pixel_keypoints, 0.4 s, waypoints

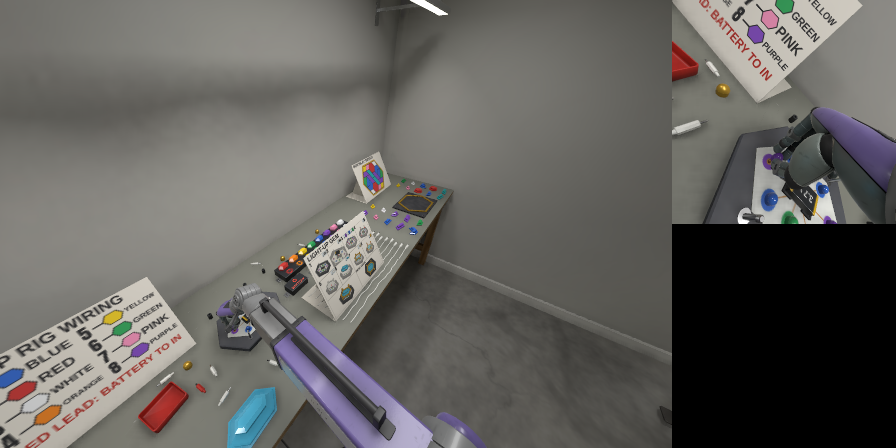R -381 372 824, -1 82 57, -93 -21 29, 5, tips 16 36 122, 23 57 122, 7 55 122, -8 28 65, -17 31 57. Base. Camera 1703, 0 -82 -57

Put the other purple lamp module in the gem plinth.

R387622509398652511396650507t499511496i500499500m499492497r500500499l501500501 B500500500
